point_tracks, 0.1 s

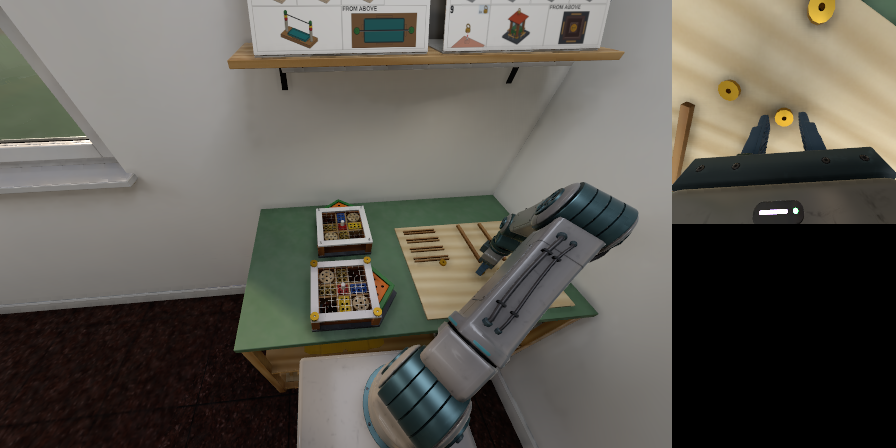R 544 165 863, 0 69 72, -80 44 -42, 38. Base. Camera 773, 0 -70 -72
0: (498.7, 247.7, 0.776)
1: (486.4, 263.7, 0.875)
2: (478.0, 271.8, 0.851)
base: (0.000, 0.000, 0.000)

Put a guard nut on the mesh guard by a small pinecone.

0: (496.8, 250.0, 0.785)
1: (484.8, 265.5, 0.884)
2: (476.5, 273.6, 0.860)
